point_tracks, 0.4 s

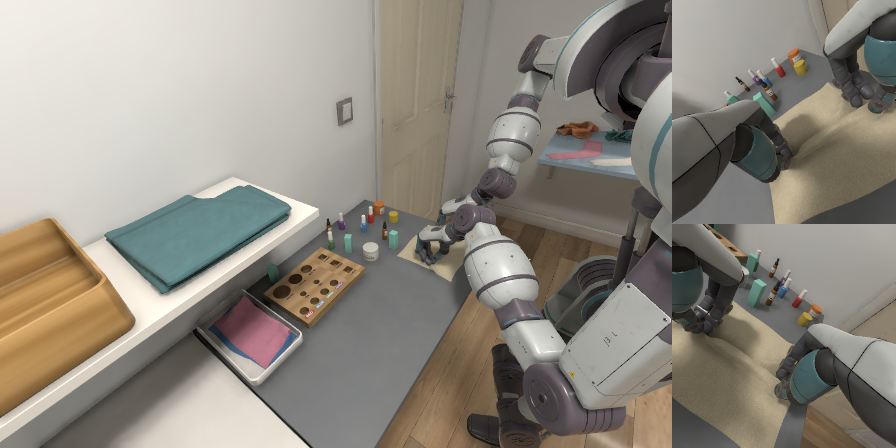R 432 33 1180, 9 82 57, -83 -25 49, 7, tips 22 44 153, 30 72 155, 6 70 155. L 328 120 1075, 8 81 58, 75 33 -58, 0, tips 20 -52 150, 29 -63 153, 5 -59 151. Base. Camera 755, -9 -82 -57
0: (454.0, 204.6, 1.112)
1: (453.5, 232.7, 1.173)
2: (446.3, 230.8, 1.187)
3: (0.022, 0.044, 0.153)
4: (0.030, 0.072, 0.155)
5: (0.006, 0.070, 0.155)
10: (434.2, 230.0, 1.006)
11: (433.3, 259.2, 1.069)
12: (428.0, 256.9, 1.080)
13: (0.020, -0.052, 0.150)
14: (0.029, -0.063, 0.153)
15: (0.005, -0.059, 0.151)
base: (0.000, 0.000, 0.000)

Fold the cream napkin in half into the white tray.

0: (454.2, 205.0, 1.112)
1: (452.9, 232.8, 1.175)
2: (447.5, 231.4, 1.185)
3: (0.022, 0.052, 0.153)
5: (0.005, 0.061, 0.155)
10: (434.2, 230.1, 1.007)
11: (433.4, 259.3, 1.070)
12: (428.0, 256.9, 1.082)
13: (0.025, -0.081, 0.137)
14: (0.029, -0.041, 0.143)
15: (0.007, -0.052, 0.148)
